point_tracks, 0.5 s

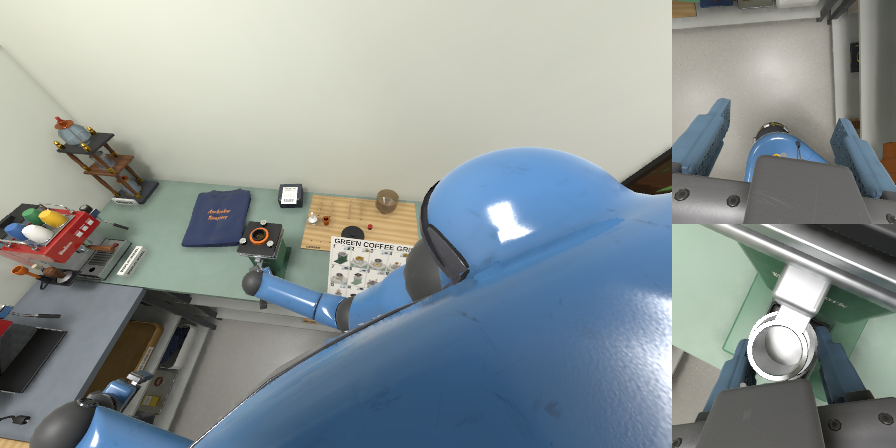R -301 209 895, -24 14 96, 88 -39 28, 55. L -518 437 560, -32 44 84, 37 -76 54, 94. Base. Head -38 55. Camera 1741, 0 -57 -82
0: (257.1, 278.2, 0.780)
1: (250.6, 279.5, 0.885)
2: (268.8, 270.9, 0.906)
10: (101.0, 410.8, 0.459)
11: (146.6, 372.6, 0.590)
12: (106.8, 426.5, 0.529)
base: (0.000, 0.000, 0.000)
head: (-0.663, 0.960)

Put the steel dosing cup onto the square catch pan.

0: (258.2, 279.4, 0.789)
1: (252.8, 280.1, 0.895)
2: (268.6, 272.6, 0.913)
